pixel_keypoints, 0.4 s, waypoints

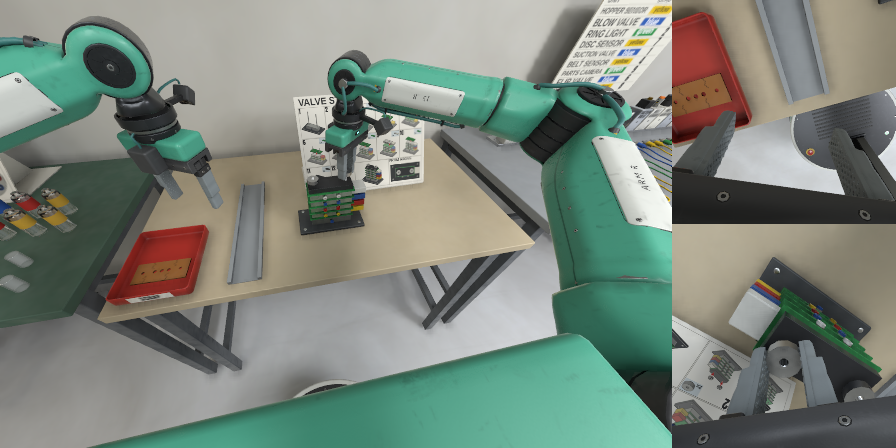R 26 -135 575, -1 68 73, -56 60 -56, 26. L -261 -52 417, 0 68 73, 96 21 -19, 80. Base. Camera 498, 0 -68 -73

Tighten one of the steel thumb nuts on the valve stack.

R511356515512423499507428525 L322362501382464500337449500 B500500500
